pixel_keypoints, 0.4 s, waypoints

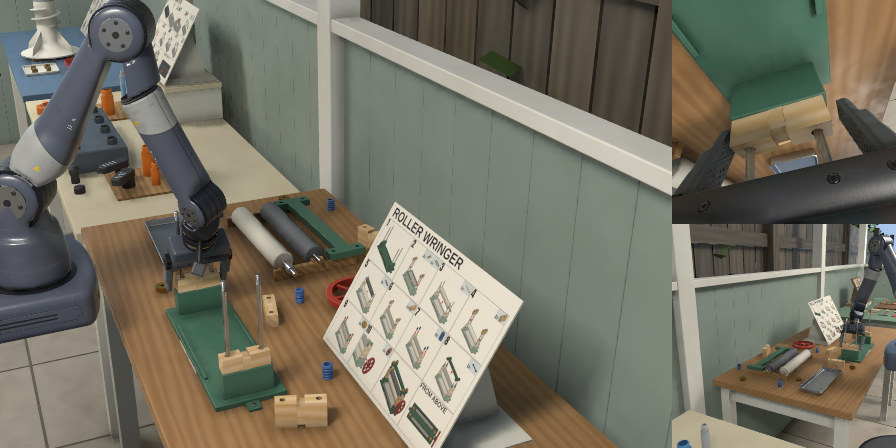R -281 110 1775, -17 66 74, -92 16 -35, 100. Base. Camera 898, -1 -91 -41

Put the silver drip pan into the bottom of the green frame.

R363517497391566498329584496 B500500500
